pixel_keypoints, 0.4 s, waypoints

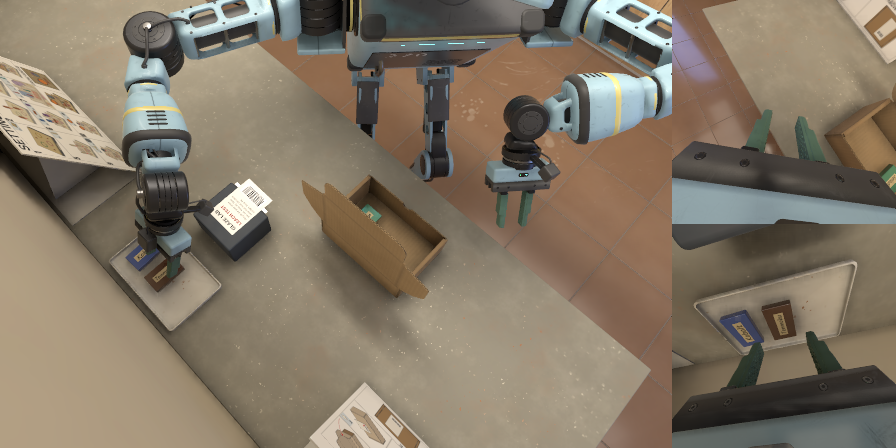R -357 74 1013, -29 62 73, 71 65 -27, 60. L 353 -8 995, 4 89 46, -100 6 -4, 34. Base. Camera 1039, 1 -39 -92

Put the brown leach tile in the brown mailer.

R332520548318551544341589545 L681409500 B500500500
